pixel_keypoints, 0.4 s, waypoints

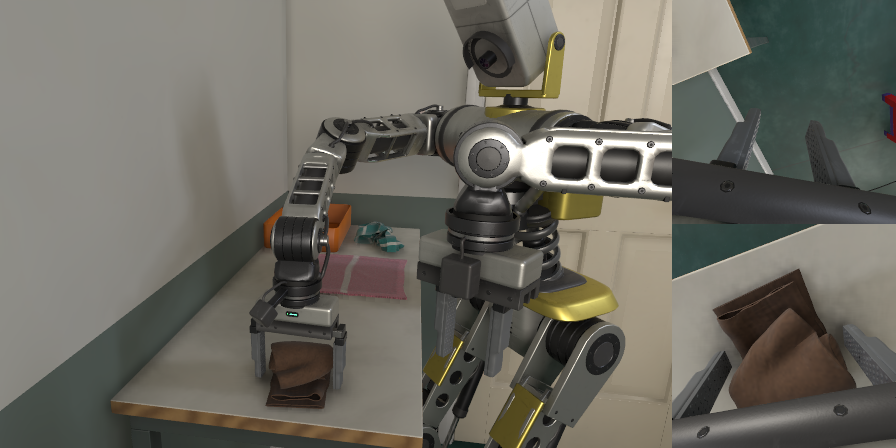R -56 221 734, -1 96 27, -97 -7 23, 110. L 139 135 519, -2 96 26, 73 19 -65, 45. Base. Camera 1227, 2 -96 -26

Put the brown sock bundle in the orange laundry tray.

R461617503504737503421719502 L641528500 B500500500
